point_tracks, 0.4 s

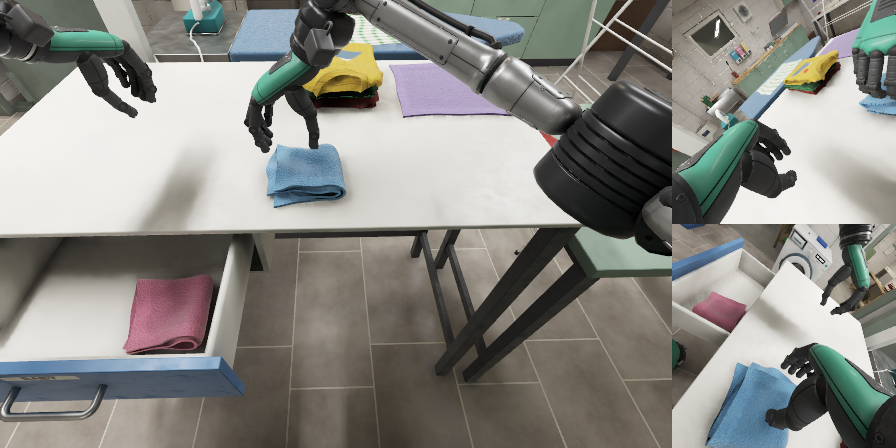R -76 -131 515, 10 65 75, -99 -1 14, 63, tips 15 8 125, 21 86 126, 4 86 126, -13 87 122, -28 89 109. L -322 -199 522, 12 53 84, -42 80 -44, 23, tips 15 -28 124, 21 -66 125, 4 -66 125, -13 -66 122, -28 -68 109. Base. Head 0 42. Camera 1283, 0 -65 -76
0: (268.5, 64.7, 0.425)
1: (313.1, 140.4, 0.509)
2: (262.8, 142.0, 0.521)
3: (0.015, 0.008, 0.125)
4: (0.021, 0.086, 0.126)
5: (0.004, 0.086, 0.126)
6: (-0.013, 0.087, 0.122)
7: (-0.028, 0.089, 0.109)
10: (78.9, 23.2, 0.421)
11: (128.1, 109.2, 0.512)
12: (146.2, 92.7, 0.531)
13: (0.015, -0.028, 0.124)
14: (0.021, -0.066, 0.125)
15: (0.004, -0.066, 0.125)
16: (-0.013, -0.066, 0.122)
17: (-0.028, -0.068, 0.109)
base: (0.000, 0.000, 0.000)
head: (-0.002, 0.734)

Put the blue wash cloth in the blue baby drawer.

0: (256.0, 78.6, 0.437)
1: (303.6, 148.4, 0.522)
2: (253.2, 153.0, 0.531)
3: (0.015, 0.007, 0.125)
4: (0.021, 0.087, 0.126)
5: (0.004, 0.087, 0.126)
6: (-0.012, 0.088, 0.122)
7: (-0.028, 0.090, 0.109)
10: (79.1, 23.1, 0.421)
11: (128.2, 109.1, 0.512)
12: (146.4, 92.6, 0.531)
